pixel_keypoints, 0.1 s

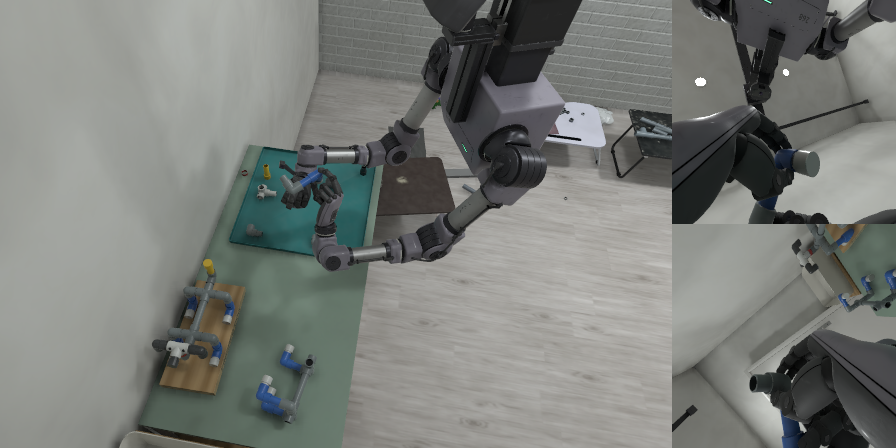R -125 -103 1273, 13 -15 -98, -34 92 -19, 24, tips 16 31 123, 22 69 126, 5 71 126, -12 43 55, -28 40 51. L -53 -136 1288, -53 -85 -2, -71 44 55, 24, tips 11 -32 122, 22 -69 126, 5 -72 128, -12 -43 56, -28 -40 51. Base. Camera 1428, 3 -57 -82

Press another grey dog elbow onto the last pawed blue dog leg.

R453459500456438499453452501t505542475i497470488m500471486r500500500l500500500 L504480501479431497485424503t510459477i497530488m500534482r500500500l500500500
